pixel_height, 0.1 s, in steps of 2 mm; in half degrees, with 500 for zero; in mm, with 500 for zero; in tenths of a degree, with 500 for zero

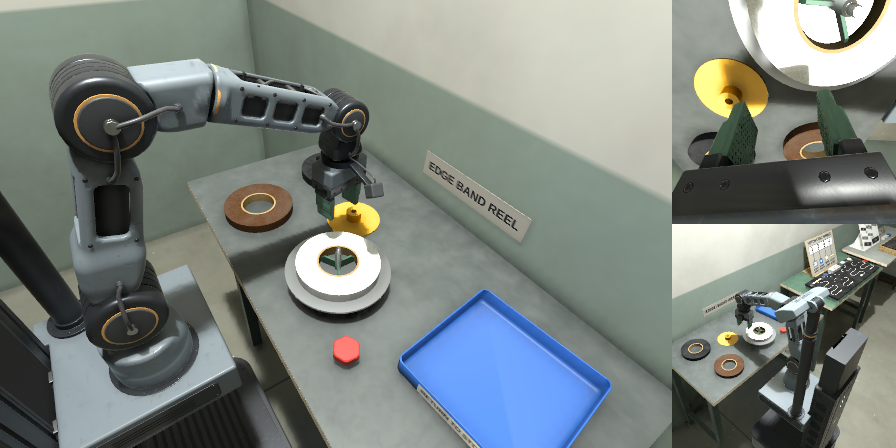R 15 468 583, 0 100 0, -70 0 -72, 59. Base. Camera 1421, 1 67 74, 100 -2 0

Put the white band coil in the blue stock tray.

R328218476500511500500 B500500500
